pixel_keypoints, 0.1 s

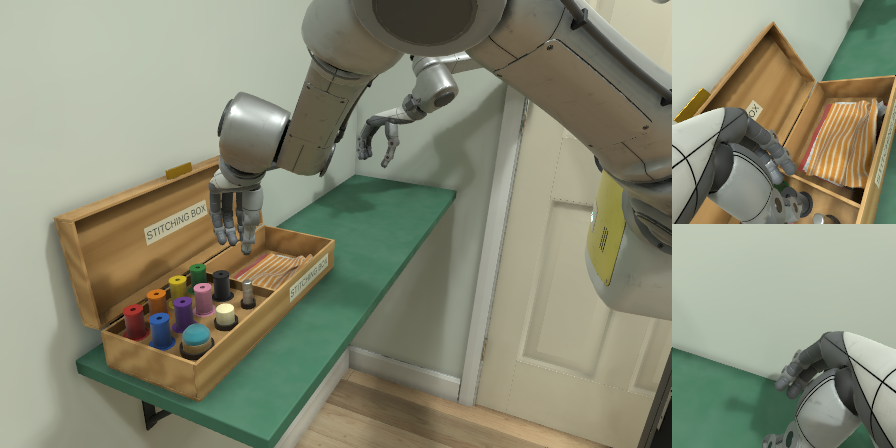R 95 -166 1247, -22 91 36, -75 -39 53, 47, tips 13 19 134, 25 82 136, 7 82 136, -12 83 132. L -151 26 800, -4 92 39, 48 36 -80, 23, tips 15 -31 134, 25 -70 135, 6 -70 136, -11 -71 131. Base. Camera 498, 3 -92 -39

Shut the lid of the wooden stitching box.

R549330499546406501527394498t500500500i500500500m500500500r500500500 L403411502411524507400511498t500500500i500501500m500501500r500501500 B500500500
